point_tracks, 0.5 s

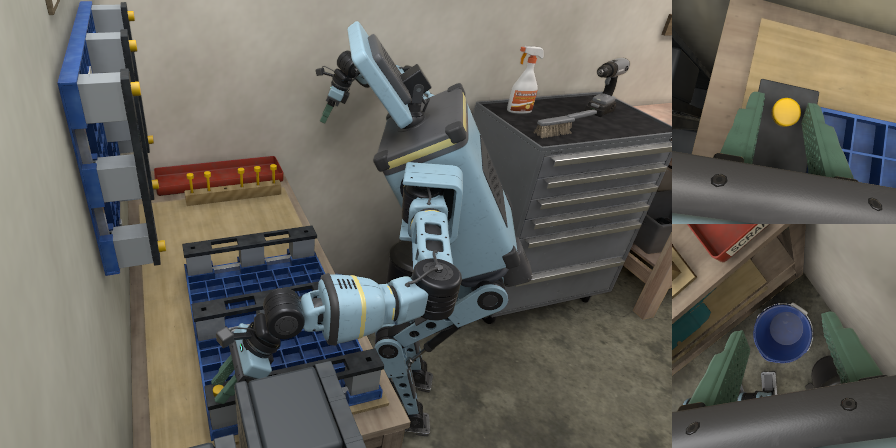R -40 -392 1913, -42 73 54, 11 -55 83, 61. L -223 319 1024, -61 74 27, -32 -54 78, 33. Base. Camera 974, 5 -83 -56
0: (338.1, 85.8, 1.848)
1: (322.6, 119.0, 1.879)
2: (325.4, 110.5, 1.946)
10: (255.2, 345.1, 0.993)
11: (217.7, 377.0, 1.045)
12: (221.8, 398.3, 1.004)
base: (0.000, 0.000, 0.000)

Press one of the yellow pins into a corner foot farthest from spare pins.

0: (337.9, 85.9, 1.848)
1: (322.4, 119.0, 1.879)
2: (325.2, 110.6, 1.946)
10: (254.3, 320.0, 1.001)
11: (218.3, 351.4, 1.058)
12: (220.7, 371.9, 1.015)
